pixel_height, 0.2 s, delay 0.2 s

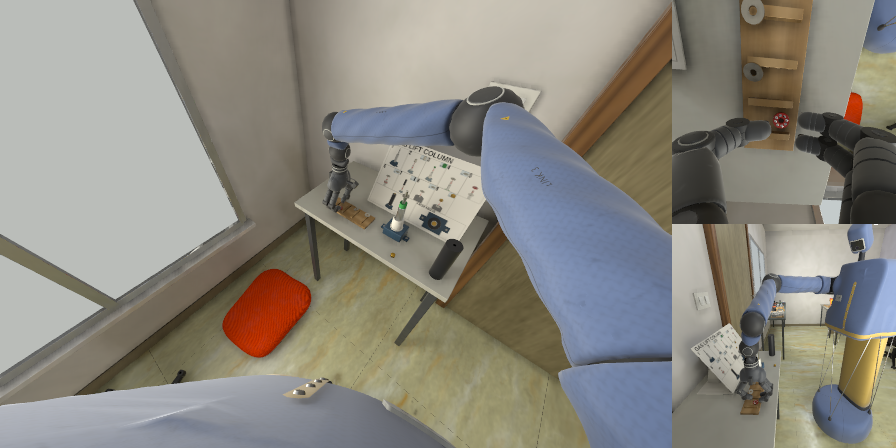R 14 681 730, 1 100 -1, -64 0 -77, 30, tips 0 -27 159, 15 25 160, -15 25 160. Base. Camera 717, 0 74 67, 100 0 0

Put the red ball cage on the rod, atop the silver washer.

R339204035501500500501t500500499i500500500m500500500 B500500500
